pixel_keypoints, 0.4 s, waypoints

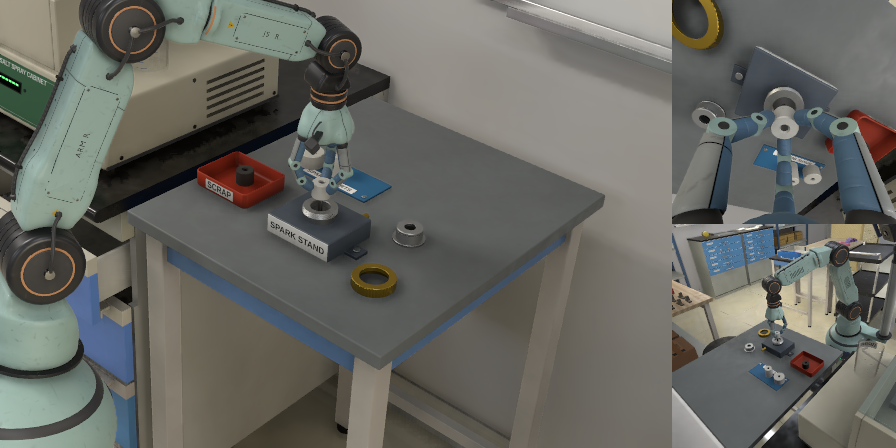R -23 -71 1898, -7 84 54, -71 -42 57, 27, tips 0 -20 146, 18 11 146, -20 12 146. Base. Camera 1058, 6 -84 -53

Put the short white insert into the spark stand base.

R489354504492453507479442502t500513494i484491491m516491492 B500500500
